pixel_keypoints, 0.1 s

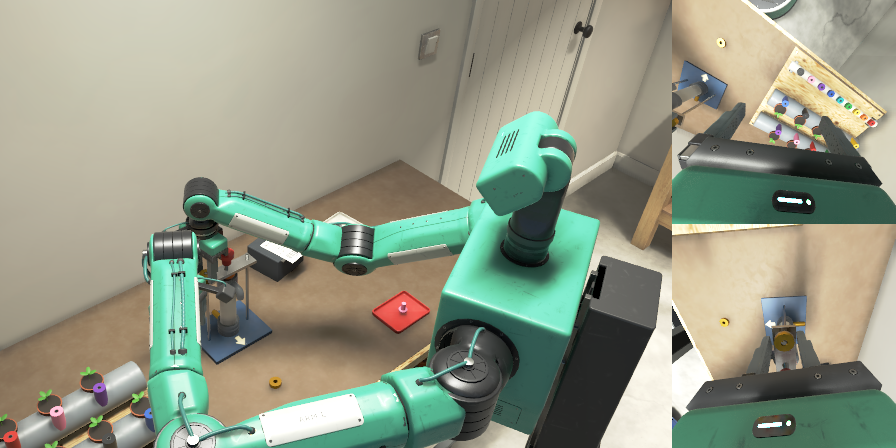R -297 111 1639, -6 79 62, -76 -44 48, 37. L -283 211 1323, -7 79 61, -41 54 -74, 110. Base. Camera 1346, 7 -79 -61

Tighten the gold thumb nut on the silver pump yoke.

R367509501381575506357567494 L342599500325705500365636500 B500500500
